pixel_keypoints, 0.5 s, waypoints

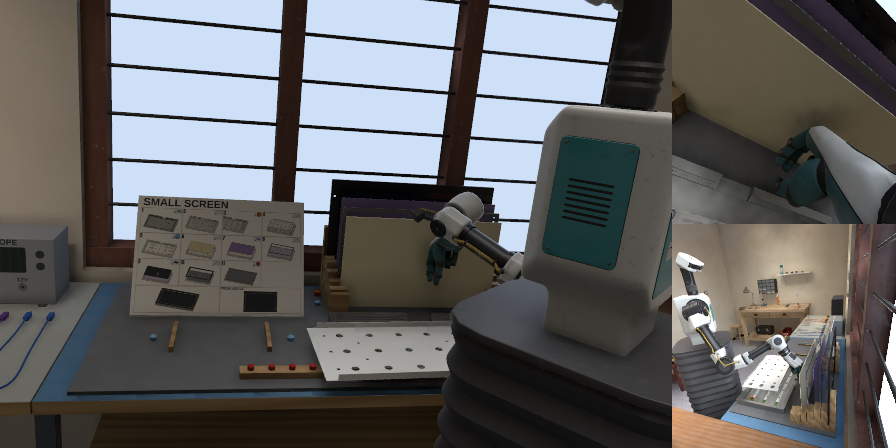R 253 139 1490, -13 98 17, -5 -18 98, 13, tips 15 33 124, 24 61 126, 6 60 125, -10 40 66, -21 39 60. Base. Camera 1433, 8 -96 -25

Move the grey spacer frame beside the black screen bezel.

R609446482601518487598511492t500500500i500500500r500500500l500500500
